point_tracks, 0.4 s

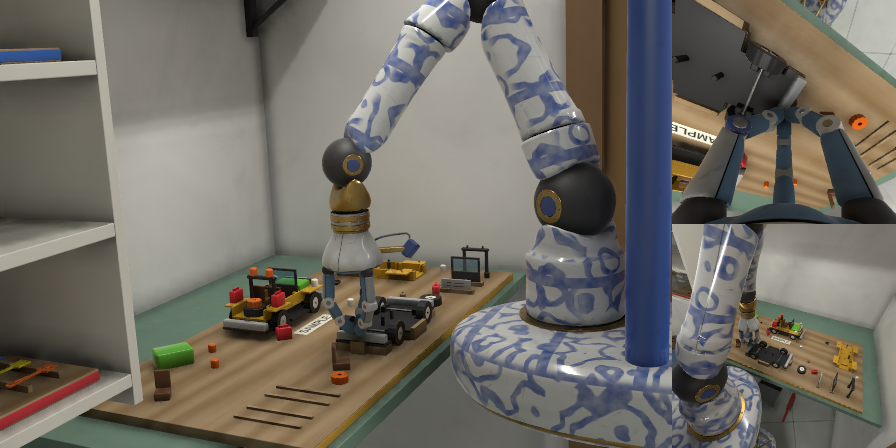R 31 155 1318, 6 98 19, -48 20 -86, 1, tips 0 -8 147, 8 5 147, -8 5 147. Base. Camera 471, -6 -98 -20
0: (350.9, 247.5, 1.295)
1: (358.5, 321.2, 1.327)
2: (352.2, 325.3, 1.309)
3: (0.000, -0.008, 0.147)
4: (0.008, 0.005, 0.147)
5: (-0.008, 0.005, 0.147)
base: (0.000, 0.000, 0.000)

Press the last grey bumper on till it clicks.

0: (354.5, 259.0, 1.298)
1: (361.9, 332.4, 1.329)
2: (356.1, 336.3, 1.312)
3: (0.000, -0.008, 0.146)
4: (0.006, 0.003, 0.147)
5: (-0.006, 0.003, 0.146)
